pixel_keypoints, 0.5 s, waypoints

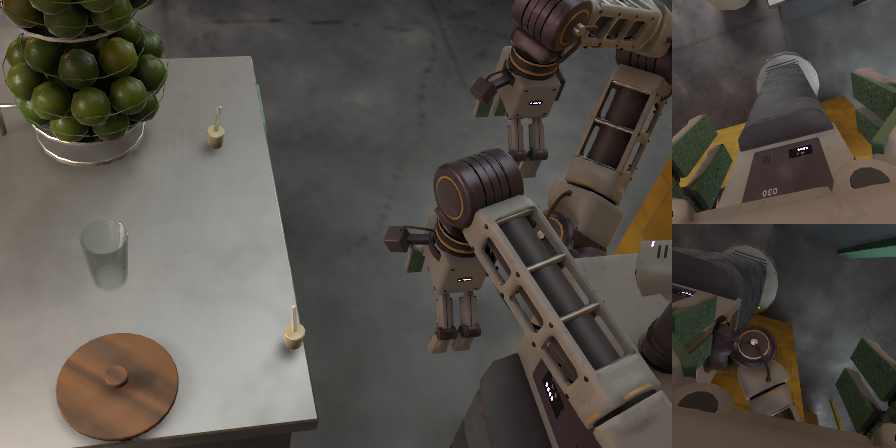R 238 -114 1224, -11 63 77, -18 -77 61, 112. L 128 107 1101, -11 63 77, -18 -77 61, 112. Camera 1190, 11 -63 -77

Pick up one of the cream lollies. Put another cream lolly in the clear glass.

R670280519652403531638347503 L605543522575585506583661535
